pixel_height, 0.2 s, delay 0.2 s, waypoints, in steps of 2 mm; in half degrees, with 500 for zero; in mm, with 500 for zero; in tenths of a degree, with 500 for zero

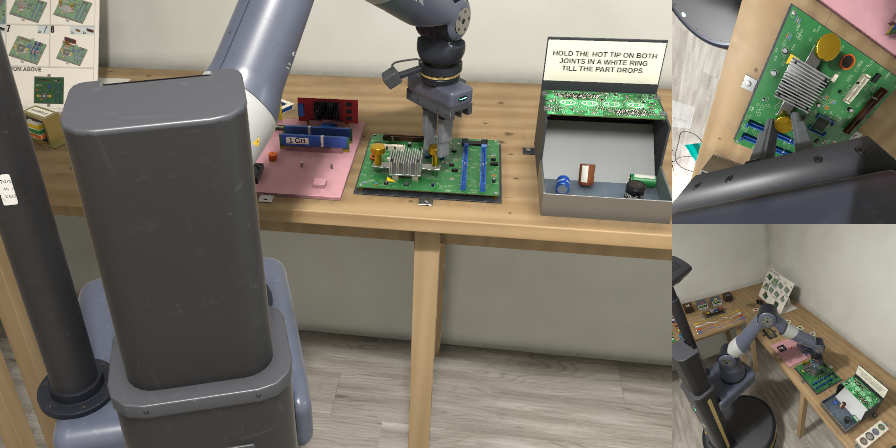R 151 598 1133, 0 100 0, -57 0 82, 23. Base. Camera 1469, -2 55 83, 100 3 0

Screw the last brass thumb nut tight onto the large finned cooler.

R435146434500587500489 B500499500
